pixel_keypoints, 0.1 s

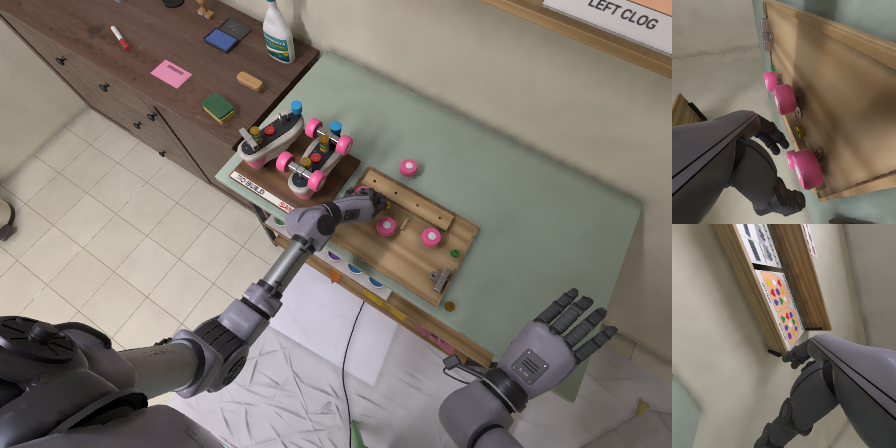R 369 165 547, 82 -18 54, 18 -82 -54, 96, tips 15 -12 123, 26 105 124, 5 106 125, -16 106 122, -40 102 103. L 78 -77 893, 28 -61 75, -95 -29 11, 60, tips 15 -9 124, 24 -84 126, 5 -84 125, -11 -40 66, -27 -37 60. Base. Head 33 69. Camera 869, 0 -36 -93

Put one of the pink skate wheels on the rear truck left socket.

R683689500t500500500m500500500r500500500 L517496500514450499542462500t500500500i500500500m500500500r500499500l500500499 B500500500 E499500
